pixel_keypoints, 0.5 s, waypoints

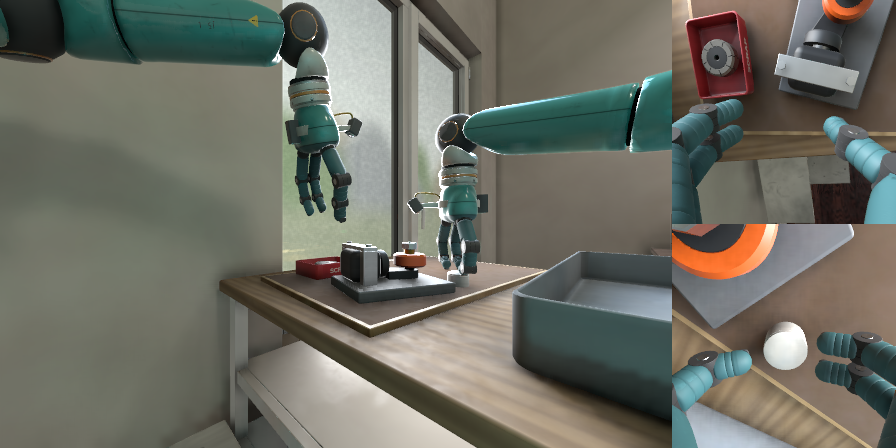R 210 83 441, 0 100 -1, 17 0 99, 45, tips 0 -32 130, 12 31 131, -12 30 131. L -15 -26 407, 13 95 27, 50 18 -85, 64, tips 0 41 146, 12 -40 146, -12 -41 147. Base. Head 8 0. Camera 116, 0 -100 0

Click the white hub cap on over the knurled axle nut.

R620482500624590520616581482t500507500i500490500m500490500 L478357500504481494478471504t500499500i500500500m500500500 B500500500 E501503
